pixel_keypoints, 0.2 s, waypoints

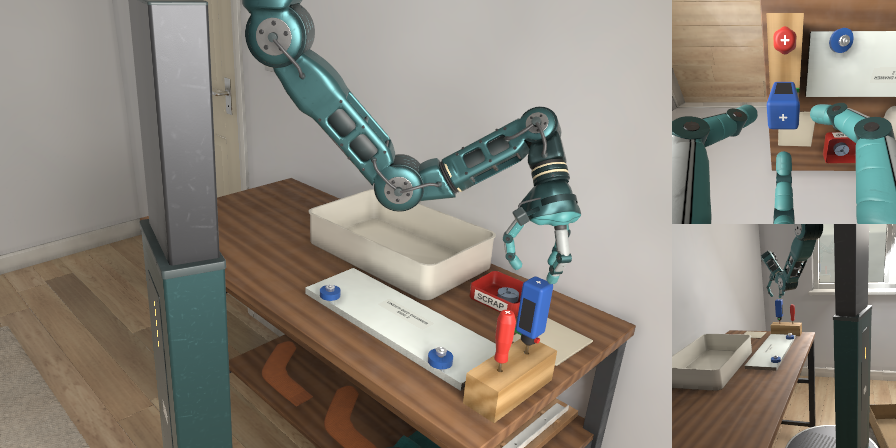R 369 74 1096, -1 92 40, -19 -39 90, 63, tips 0 -40 152, 34 20 153, -34 20 153. Base. Camera 1548, 1 -91 -41

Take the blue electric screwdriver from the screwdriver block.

R712473502714581502692550502t500500500i500501500m500500500
